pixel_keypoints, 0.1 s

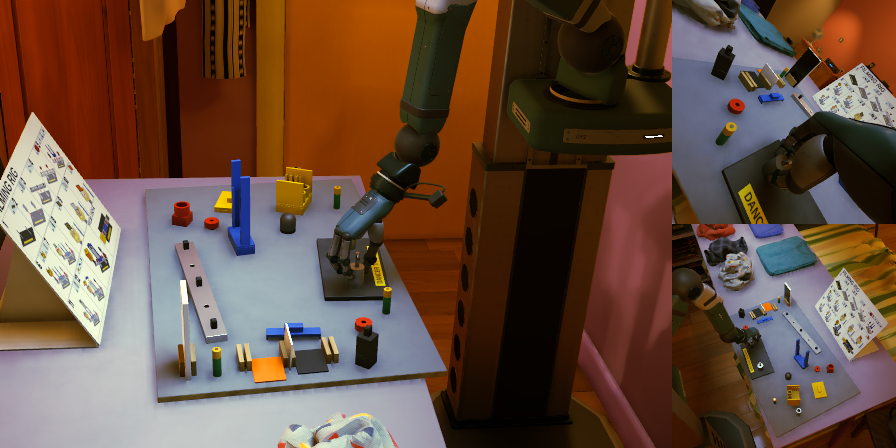R 35 78 1655, -5 89 46, -87 19 -46, 17, tips 12 28 124, 21 60 124, 4 60 125. Base. Camera 885, 4 -89 -46

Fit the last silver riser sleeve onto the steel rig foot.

R520479497522570495511575499t504524492i499487495m501490496
